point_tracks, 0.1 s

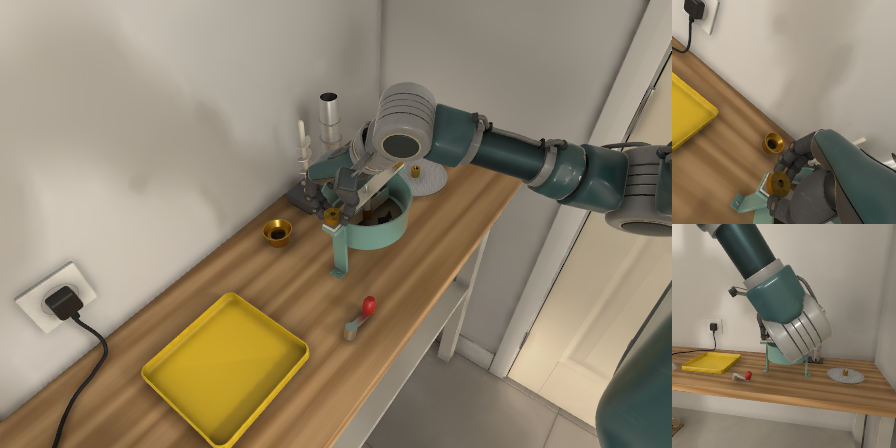R -3 -17 700, 5 69 72, -82 -38 42, 21, tips 16 29 124, 24 65 125, 6 63 124, -10 40 61, -21 40 55. Base. Camera 640, -4 -70 -71
0: (328.8, 151.9, 0.614)
1: (344.0, 217.4, 0.692)
2: (323.0, 208.0, 0.709)
3: (0.016, 0.029, 0.124)
4: (0.024, 0.065, 0.125)
5: (0.006, 0.063, 0.124)
6: (-0.010, 0.040, 0.061)
7: (-0.021, 0.040, 0.055)
base: (0.000, 0.000, 0.000)

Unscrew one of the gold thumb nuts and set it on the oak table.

0: (328.3, 152.2, 0.614)
1: (340.3, 213.3, 0.699)
2: (324.1, 212.6, 0.702)
3: (0.018, 0.044, 0.120)
4: (0.023, 0.057, 0.122)
5: (0.006, 0.059, 0.123)
6: (-0.010, 0.041, 0.058)
7: (-0.021, 0.040, 0.053)
base: (0.000, 0.000, 0.001)
